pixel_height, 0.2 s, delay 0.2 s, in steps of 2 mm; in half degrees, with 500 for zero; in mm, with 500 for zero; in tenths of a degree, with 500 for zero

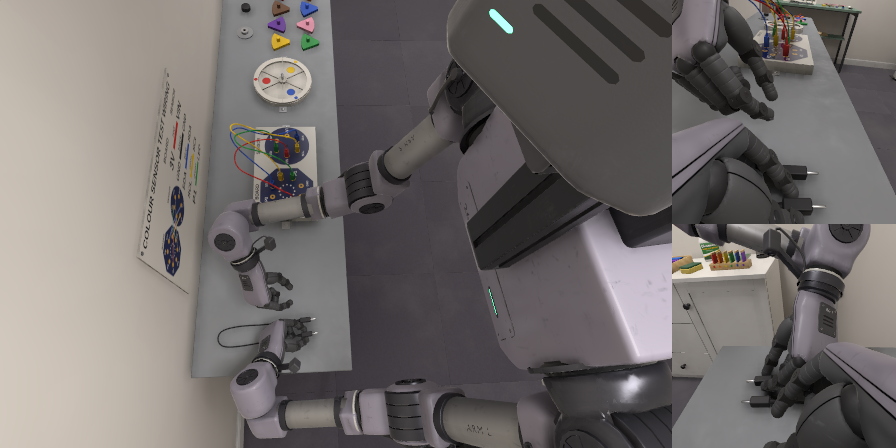R -66 953 200, 62 79 5, -12 15 -98, 10, tips 15 29 125, 22 64 125, 5 44 74, -11 40 66, -27 37 59. L -27 999 110, 61 79 12, 38 -15 -91, 1, tips 15 -35 125, 21 -58 126, 5 -43 74, -11 -40 66, -27 -38 59. Base. Camera 1812, 5 92 38, 100 -6 0

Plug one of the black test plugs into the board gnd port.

R286294427500500500500t500500500i500500500m500500500r500500500l500500500 L302334409500500500499t501482494i499516494m500500497r500500497l500500497 B500500500
